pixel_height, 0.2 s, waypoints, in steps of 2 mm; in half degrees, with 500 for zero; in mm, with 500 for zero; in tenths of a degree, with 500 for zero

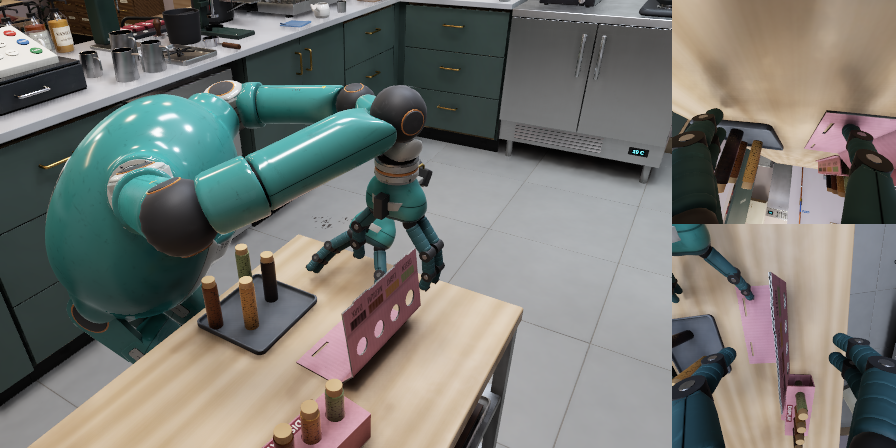R 72 482 683, 0 100 2, 80 1 -60, 106, tips 0 -63 146, 12 61 147, -12 59 147. L -4 626 828, -50 75 -44, 74 11 -66, 126, tips 0 75 145, 12 -74 147, -12 -74 147. Base. Camera 1491, -2 52 86, 100 3 0

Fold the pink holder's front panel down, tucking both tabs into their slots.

R439279505510500514491t500505501i500495501m500495501 L343287427506500505491t500494502 B500500500
